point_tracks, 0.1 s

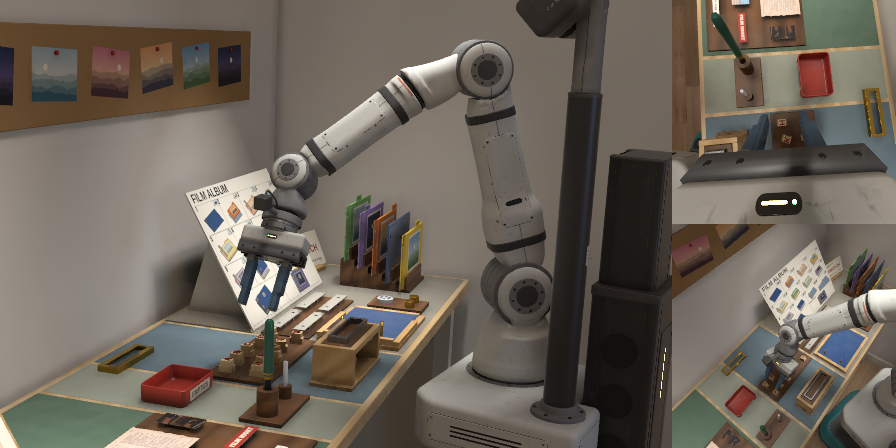R -129 127 1617, -25 93 -26, -94 -17 29, 44. Camera 581, 4 -98 -19
0: (277.1, 232.2, 1.649)
1: (275.3, 303.2, 1.608)
2: (240.3, 295.6, 1.626)

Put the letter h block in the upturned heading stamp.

0: (272.3, 251.2, 1.652)
1: (275.2, 322.6, 1.613)
2: (240.0, 317.2, 1.632)
